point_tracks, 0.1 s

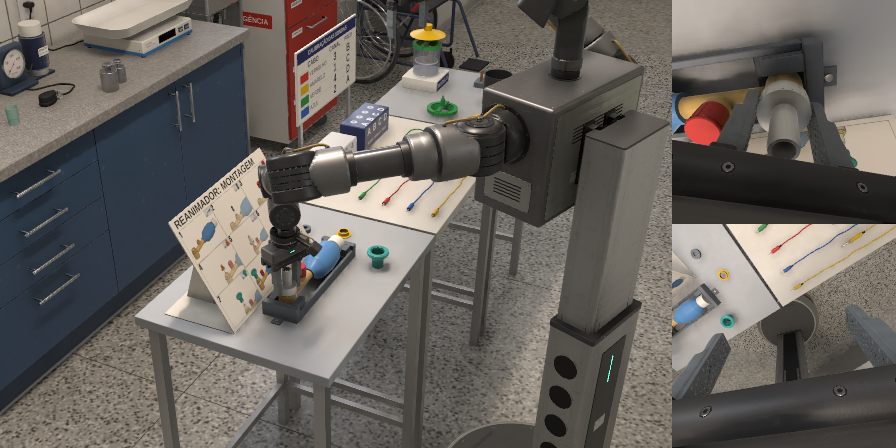R 186 -510 2287, 0 86 51, 71 -36 60, 110. L -116 145 2083, 1 86 51, -74 35 -58, 45. Camera 1265, 0 -86 -51
0: (408.3, -19.5, 2.226)
1: (389.5, 32.5, 2.248)
2: (422.8, 21.1, 2.326)
10: (284.3, 241.4, 2.022)
11: (275.4, 289.9, 2.065)
12: (296.6, 279.1, 2.102)

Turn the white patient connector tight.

0: (408.3, -19.4, 2.226)
1: (389.4, 32.5, 2.248)
2: (422.8, 21.2, 2.326)
10: (284.9, 241.6, 2.022)
11: (273.7, 285.7, 2.079)
12: (299.1, 283.4, 2.088)
